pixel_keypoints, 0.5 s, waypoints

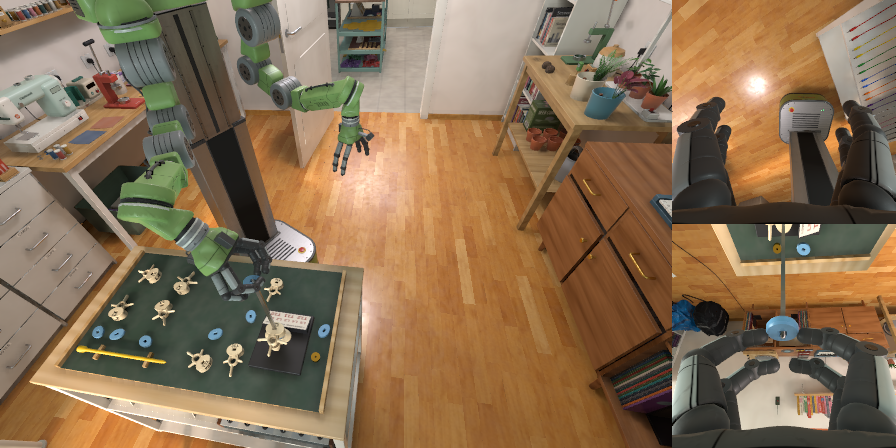R -152 117 628, 67 60 43, 19 -71 68, 28, tips 18 -23 131, 18 21 131, -18 13 129, -18 -13 129. L 58 -236 1125, 6 69 73, -63 59 -51, 126, tips 18 74 147, 18 -74 147, -18 -74 147, -18 74 147. Base. Camera 877, -6 -69 -72

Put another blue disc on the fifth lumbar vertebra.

R402601689439647686443629664t500503498i500496499m500500500r500500500 L514360500502418500526390500 B500500500
